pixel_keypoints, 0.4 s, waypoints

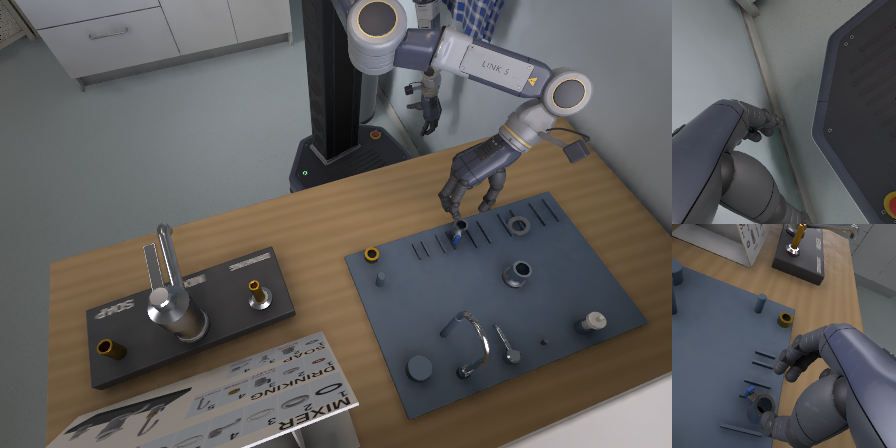R 247 -29 710, 4 70 71, -98 15 -9, 39, tips 15 20 124, 24 74 125, 6 74 125, -10 40 66, -21 39 60. L 309 -398 1466, -27 9 96, -50 -86 -6, 96, tips 15 12 123, 21 -106 124, 4 -106 125, -13 -107 122, -28 -104 102. Base. Camera 1505, 0 -50 -86

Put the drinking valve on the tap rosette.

R635427574636495565608503565t500500500i500500500m500500500r500500501l500500501 L595326500 B500500500
